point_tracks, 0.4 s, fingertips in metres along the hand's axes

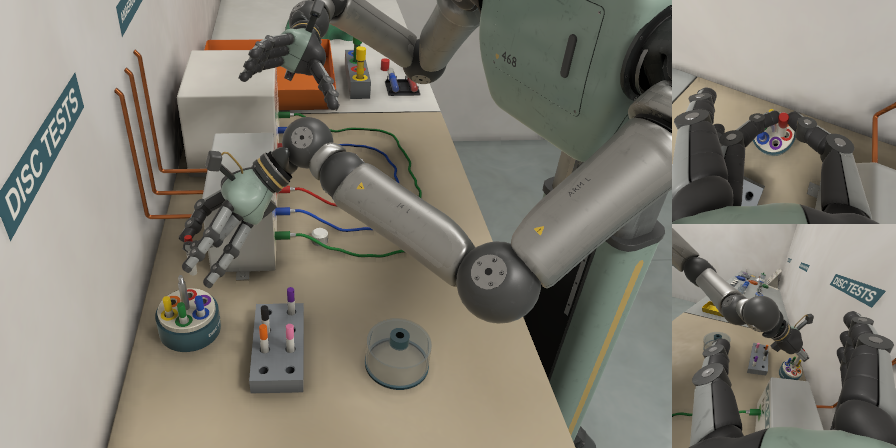R -72 -231 1024, -9 67 -74, -90 -38 -23, 126, tips 0 -75 145, 23 74 147, 0 74 147, -23 74 147. L -224 23 965, -78 62 9, -36 -57 74, 6, tips 0 12 144, 23 -81 144, 0 -11 146, -23 -81 144. Base. Camera 790, 2 -79 -62
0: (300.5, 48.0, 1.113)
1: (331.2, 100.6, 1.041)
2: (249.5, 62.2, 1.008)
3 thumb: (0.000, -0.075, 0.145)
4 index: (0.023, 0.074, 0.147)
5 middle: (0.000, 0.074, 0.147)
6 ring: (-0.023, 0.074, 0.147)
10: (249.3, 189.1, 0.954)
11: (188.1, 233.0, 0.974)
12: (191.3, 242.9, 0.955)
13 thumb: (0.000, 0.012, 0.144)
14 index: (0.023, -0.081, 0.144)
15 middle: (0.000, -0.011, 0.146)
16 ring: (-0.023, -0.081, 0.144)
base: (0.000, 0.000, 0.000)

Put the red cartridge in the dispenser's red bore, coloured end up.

0: (300.5, 47.9, 1.114)
1: (331.1, 100.6, 1.042)
2: (249.5, 62.1, 1.008)
10: (236.2, 194.7, 0.990)
11: (180.6, 246.3, 0.992)
12: (185.6, 253.1, 0.979)
13 thumb: (0.000, 0.001, 0.140)
15 middle: (0.000, 0.006, 0.138)
